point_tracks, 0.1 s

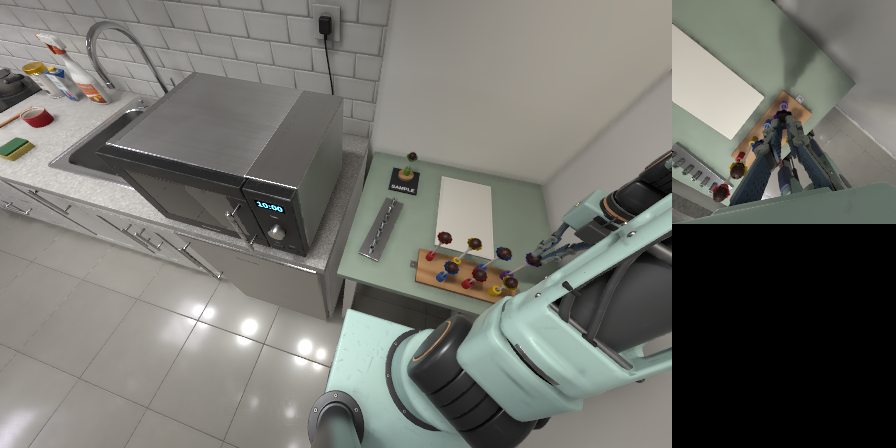R 517 73 585, 1 53 85, 61 67 -42, 10. Camera 722, 0 -53 -85
0: (588.2, 227.6, 0.483)
1: (538.5, 248.3, 0.591)
2: (550.6, 257.2, 0.579)

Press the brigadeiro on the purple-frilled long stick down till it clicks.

0: (584.6, 229.4, 0.489)
1: (536.1, 249.5, 0.597)
2: (548.0, 258.3, 0.585)
